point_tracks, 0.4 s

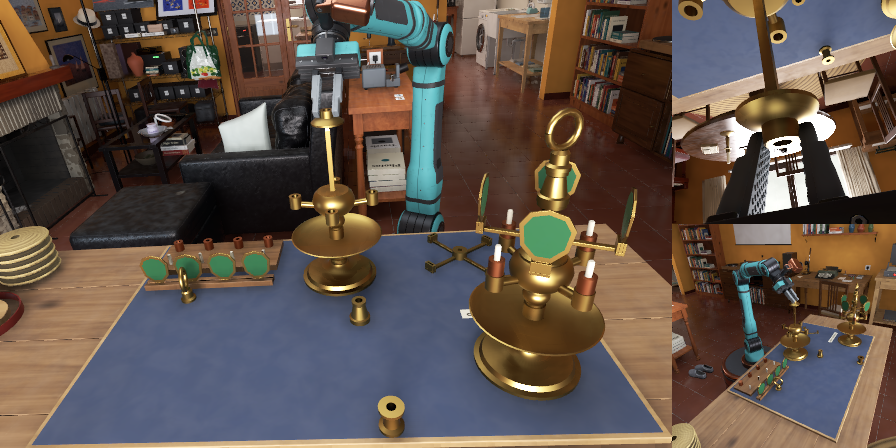R -18 -203 779, -5 96 -27, 99 0 -16, 23. Base. Camera 1405, -8 -88 -47
0: (328.4, 49.4, 0.811)
1: (313.0, 108.2, 0.782)
2: (337.2, 107.2, 0.775)
base: (0.000, 0.000, 0.000)

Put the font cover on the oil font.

0: (330.9, 83.6, 0.841)
1: (322.4, 141.4, 0.810)
2: (333.2, 141.1, 0.807)
